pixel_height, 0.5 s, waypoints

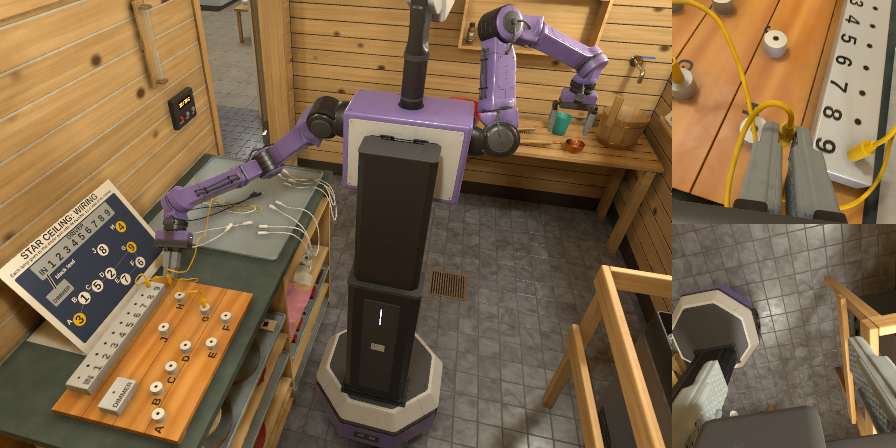R 740 661 1338, 0 100 0, 96 0 -26, 94. L -466 923 942, -5 68 -73, -100 0 7, 10. Base. Camera 1023, 0 62 79, 100 -1 0

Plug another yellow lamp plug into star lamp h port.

R567128361 L177282083500500500490 B500500499
